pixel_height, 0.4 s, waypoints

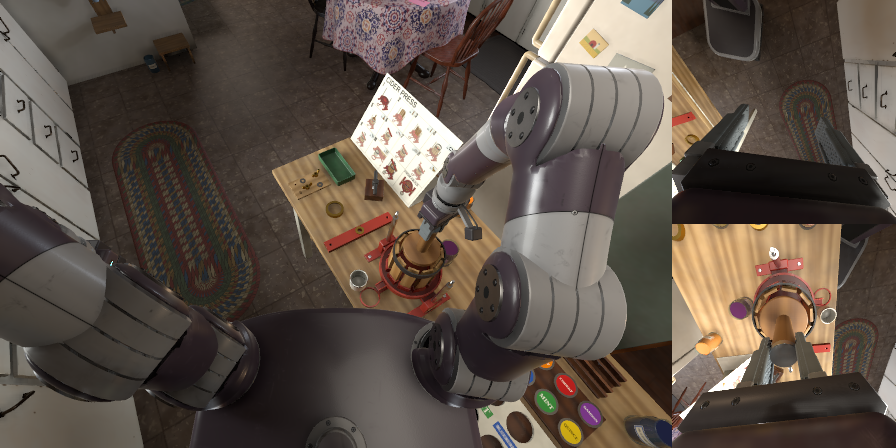R 233 642 355, 1 100 0, -84 1 -54, 33. L -437 594 200, 0 100 0, -100 0 0, 94. Base. Camera 965, 0 87 50, 100 0 0

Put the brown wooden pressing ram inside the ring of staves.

R423242250500500501490 L120284371500500500500 B500500500
